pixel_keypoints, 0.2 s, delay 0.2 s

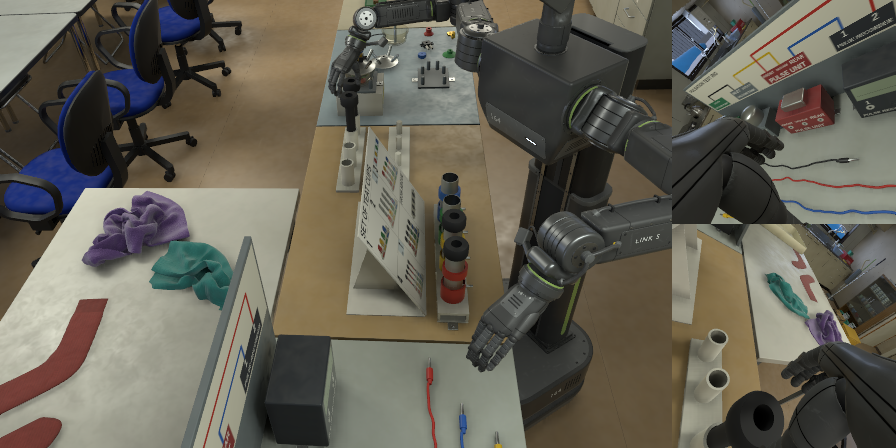R 37 -410 1789, 8 73 68, -71 52 -48, 74, tips 13 -4 104, 18 82 105, 3 83 105, -11 83 102, -23 81 89. L 254 185 934, 8 73 67, 86 -39 32, 81, tips 13 10 103, 18 -89 104, 3 -90 105, -11 -90 102, -24 -88 86. Base. Camera 1140, -8 -74 -67

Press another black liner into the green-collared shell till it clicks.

R510256513520303508504317516t500515500i500486500m500485500r500486500l500484503 L668599500684653500634696500 B500500500
